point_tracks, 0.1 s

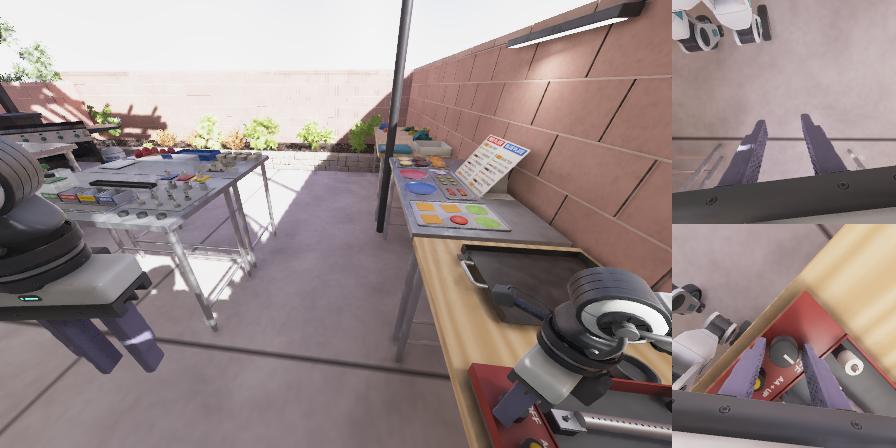R 302 306 380, 0 85 53, 88 -25 41, 50. L -278 183 303, 0 85 53, -100 2 -3, 47. Base. Camera 1379, 0 -85 -52
0: (547.9, 367.1, 0.317)
1: (500.9, 415.8, 0.366)
2: (523.6, 391.8, 0.394)
10: (75.9, 298.9, 0.240)
11: (104.4, 359.2, 0.302)
12: (154.9, 357.6, 0.304)
base: (0.000, 0.000, 0.000)

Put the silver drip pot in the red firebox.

0: (548.6, 366.4, 0.316)
1: (501.4, 415.3, 0.365)
2: (524.0, 391.3, 0.393)
10: (75.9, 299.1, 0.240)
11: (104.5, 359.2, 0.302)
12: (154.9, 357.7, 0.304)
